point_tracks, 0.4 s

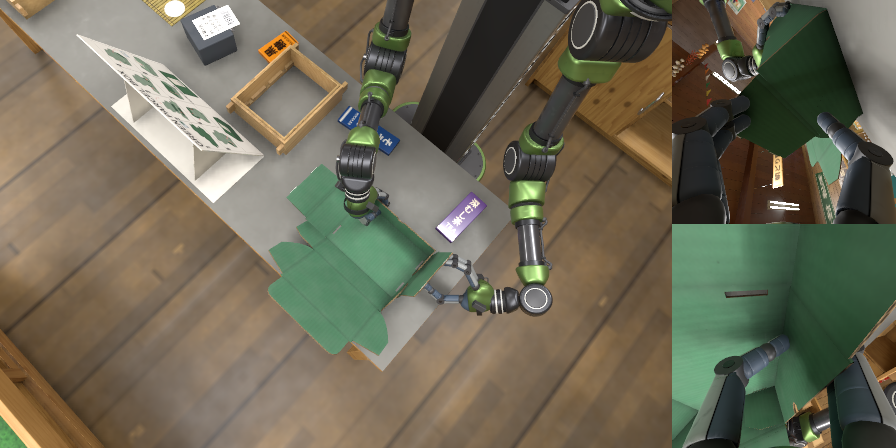R 113 -34 1212, 44 20 87, 50 -87 -5, 0, tips 0 -2 141, 12 13 145, -12 11 144. L 250 123 1111, -87 -49 -3, -43 73 53, 75, tips 0 47 145, 12 -45 146, -12 -45 147. Base. Camera 1167, 5 -28 -96
0: (359.4, 199.2, 1.107)
1: (375.3, 213.7, 1.212)
2: (379.0, 207.2, 1.211)
3: (0.000, -0.002, 0.141)
4: (0.012, 0.013, 0.145)
5: (-0.012, 0.011, 0.144)
10: (478.7, 297.1, 1.114)
11: (426.3, 285.9, 1.136)
12: (447.6, 260.1, 1.085)
13: (0.000, 0.047, 0.145)
14: (0.012, -0.045, 0.146)
15: (-0.012, -0.045, 0.147)
base: (0.000, 0.000, 0.000)

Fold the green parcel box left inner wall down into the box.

0: (359.0, 200.7, 1.117)
1: (374.9, 214.7, 1.222)
2: (378.6, 208.2, 1.221)
3: (0.000, 0.020, 0.127)
4: (0.012, -0.008, 0.135)
5: (-0.012, -0.008, 0.135)
10: (479.0, 296.7, 1.115)
11: (426.5, 285.7, 1.137)
12: (448.0, 259.6, 1.086)
13: (0.000, 0.046, 0.145)
14: (0.012, -0.046, 0.146)
